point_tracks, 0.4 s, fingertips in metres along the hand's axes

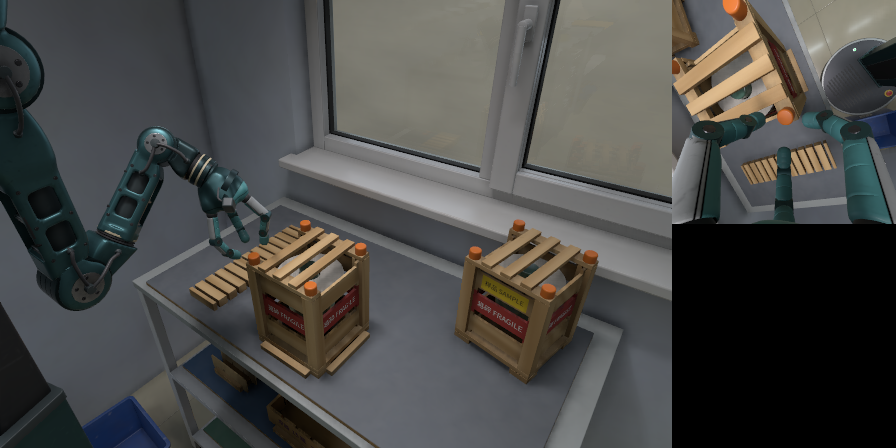R -177 36 893, 32 83 46, -94 23 26, 50, tips 0 -34 152, 29 17 152, -29 16 152. Base. Camera 775, -4 -85 -53
0: (219.8, 189.6, 0.838)
1: (262.1, 237.4, 0.884)
2: (231.0, 245.0, 0.902)
3 thumb: (0.000, -0.034, 0.152)
4 index: (0.029, 0.017, 0.152)
5 middle: (-0.029, 0.016, 0.152)
base: (0.000, 0.000, 0.000)

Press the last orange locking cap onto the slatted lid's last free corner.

0: (209.0, 175.0, 0.898)
1: (246.5, 220.5, 0.963)
2: (205.2, 229.7, 0.957)
3 thumb: (0.000, -0.043, 0.152)
4 index: (0.037, 0.022, 0.152)
5 middle: (-0.037, 0.022, 0.152)
